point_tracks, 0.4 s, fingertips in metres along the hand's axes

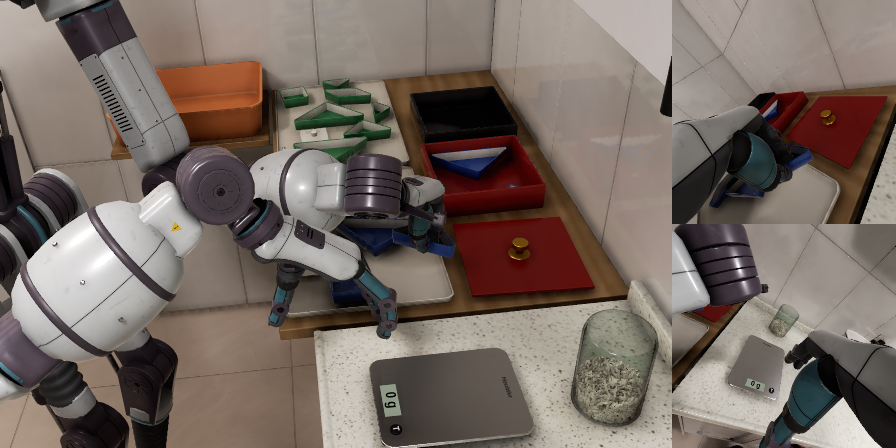R -8 123 968, 6 81 58, 99 1 -12, 119, tips 21 -14 152, 30 130 154, 6 130 155. L 153 28 1260, 14 70 70, -43 68 -59, 0, tips 21 -50 153, 33 -67 155, 9 -68 154. Base. Camera 864, -6 -81 -58
0: (322.3, 243.7, 0.899)
1: (277.1, 314.7, 0.976)
2: (381.3, 317.1, 0.960)
3 thumb: (0.021, -0.014, 0.152)
4 index: (0.030, 0.130, 0.154)
5 middle: (0.006, 0.130, 0.155)
10: (420.0, 188.1, 1.175)
11: (421.9, 243.1, 1.254)
12: (426.1, 235.0, 1.266)
13 thumb: (0.021, -0.050, 0.153)
14 index: (0.033, -0.067, 0.155)
15 middle: (0.009, -0.068, 0.154)
base: (0.000, 0.000, 0.000)

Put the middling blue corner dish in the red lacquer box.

0: (322.2, 244.1, 0.899)
1: (276.9, 315.0, 0.976)
2: (381.1, 317.5, 0.960)
10: (420.6, 172.3, 1.217)
11: (424.9, 227.9, 1.292)
12: (433.6, 222.2, 1.298)
13 thumb: (0.024, -0.071, 0.144)
14 index: (0.031, -0.057, 0.150)
15 middle: (0.008, -0.058, 0.149)
